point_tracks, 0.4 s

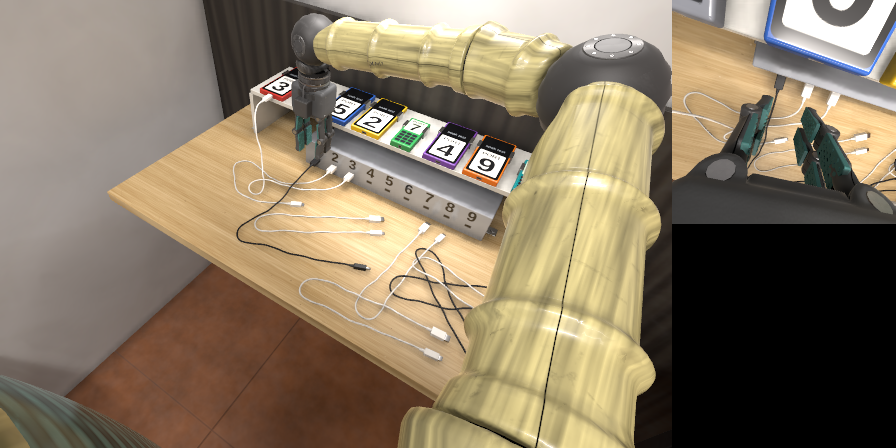R -52 -185 867, -6 67 74, 85 43 -32, 40. Camera 1427, 6 -68 -73
0: (313.0, 94.5, 0.779)
1: (301.6, 137.9, 0.877)
2: (323.2, 147.3, 0.858)

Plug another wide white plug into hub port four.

0: (354.3, 90.1, 0.714)
1: (337.0, 137.5, 0.813)
2: (360.7, 148.1, 0.792)
